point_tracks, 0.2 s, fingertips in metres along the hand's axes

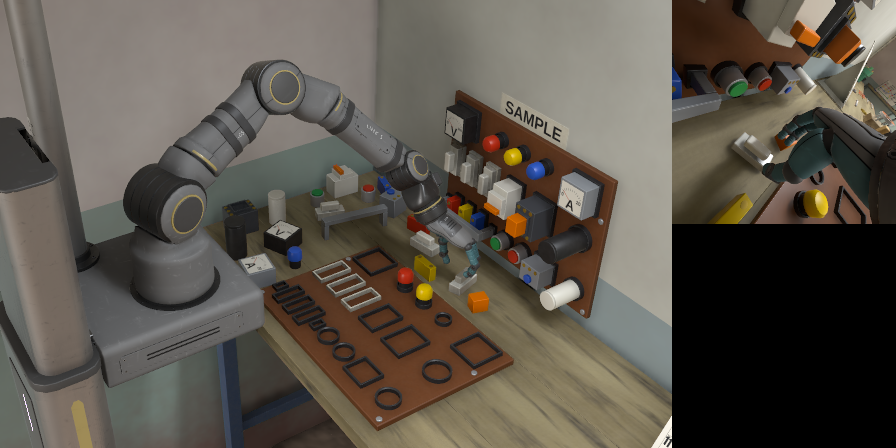R 234 78 1710, 7 76 64, 77 37 -52, 39, tips 13 14 104, 18 65 105, 3 65 105. Base. Camera 1081, 0 -83 -56
0: (457.8, 215.3, 1.633)
1: (444.1, 257.6, 1.725)
2: (469.8, 269.5, 1.695)
3 thumb: (0.013, 0.014, 0.104)
4 index: (0.018, 0.065, 0.105)
5 middle: (0.003, 0.065, 0.105)
base: (0.000, 0.000, 0.000)

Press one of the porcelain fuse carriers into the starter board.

0: (468.5, 209.6, 1.656)
1: (450.4, 255.3, 1.739)
2: (475.8, 267.4, 1.708)
